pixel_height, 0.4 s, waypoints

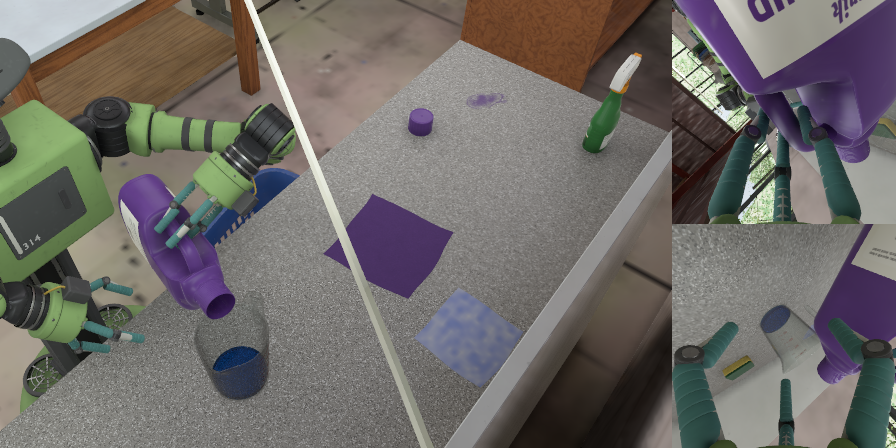R -330 926 549, 68 70 22, -2 -28 96, 102. L -252 814 647, -67 48 -57, 46 87 19, 35. Camera 1070, 1 77 64, 100 -1 0

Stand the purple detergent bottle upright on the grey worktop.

R126326143 L164222257470500478465
